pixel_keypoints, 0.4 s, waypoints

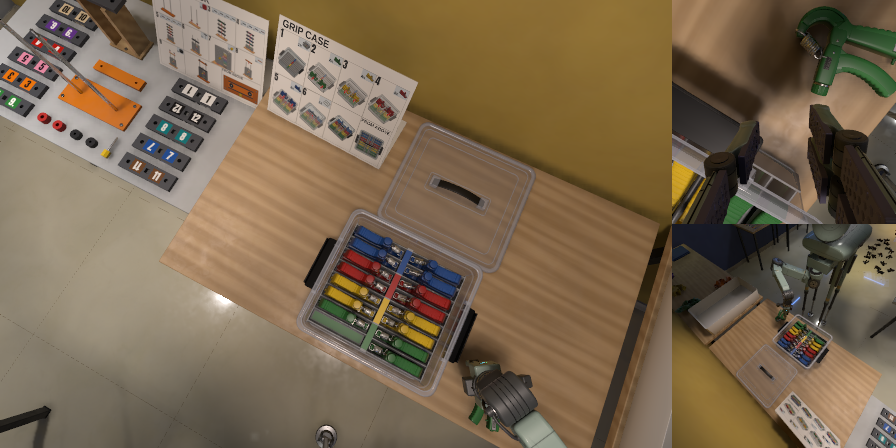R 329 361 880, 11 23 97, 11 96 -24, 36. Base. Camera 1090, 0 -24 -97

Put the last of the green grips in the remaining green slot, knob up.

R641754574635726561634762561 B500500500
